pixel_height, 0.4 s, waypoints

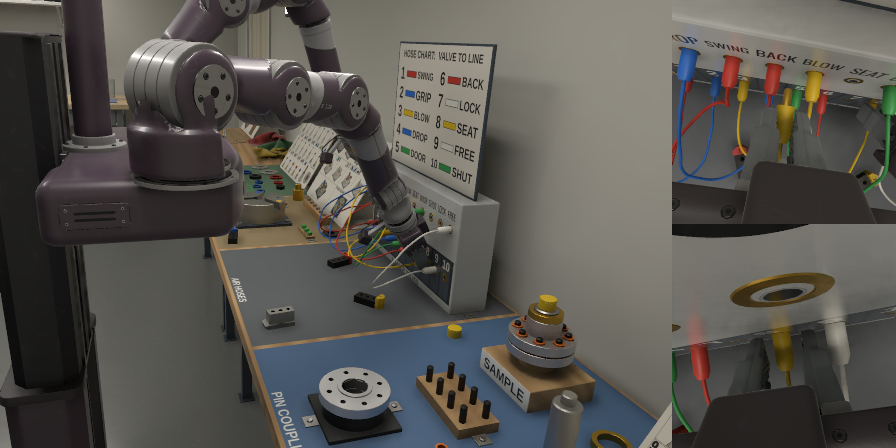R 214 468 1174, 43 82 38, 31 26 -92, 29. L 120 316 1312, 53 83 17, 31 0 -95, 14. Base. Camera 550, 1 31 95, 100 -4 0

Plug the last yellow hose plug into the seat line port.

R418231162500500500500 L382182231500500500487
